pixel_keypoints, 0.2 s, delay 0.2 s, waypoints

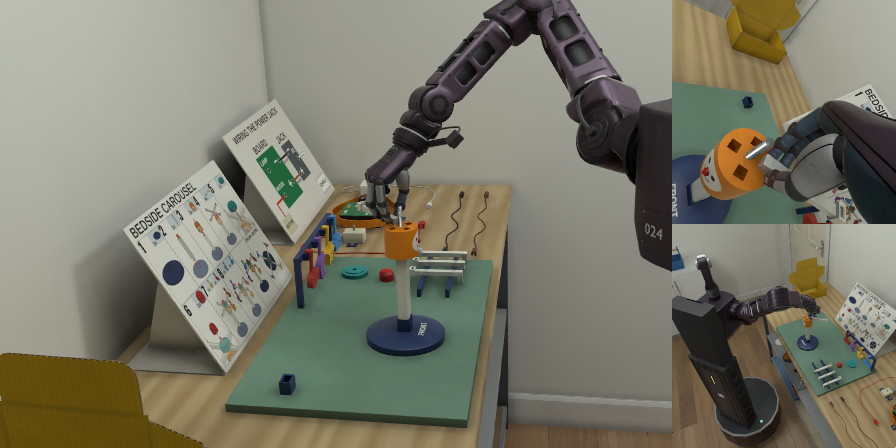R 92 -15 1486, 5 95 31, -87 19 -46, 8, tips 13 27 104, 20 48 106, 5 49 105, -8 36 47, -18 35 43. Base. Camera 730, -7 -94 -34

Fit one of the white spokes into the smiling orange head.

R551383500563482503541490497t499491500i499511500m500510500r500499502l501499502 B500500500
